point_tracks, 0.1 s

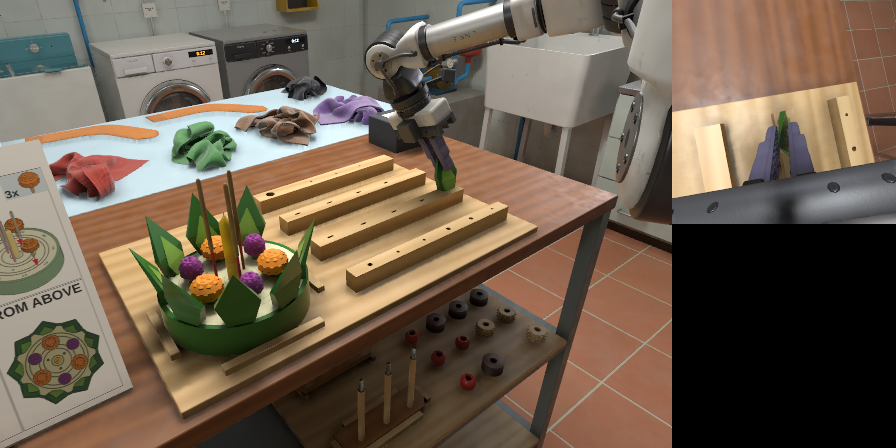R 200 -114 880, 50 76 41, 55 9 -83, 11. Base. Camera 1273, -3 -87 -50
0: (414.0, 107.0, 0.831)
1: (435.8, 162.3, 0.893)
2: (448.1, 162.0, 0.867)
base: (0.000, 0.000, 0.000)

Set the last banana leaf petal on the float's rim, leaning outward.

0: (413.2, 91.3, 0.815)
1: (437.7, 148.8, 0.873)
2: (445.7, 148.3, 0.856)
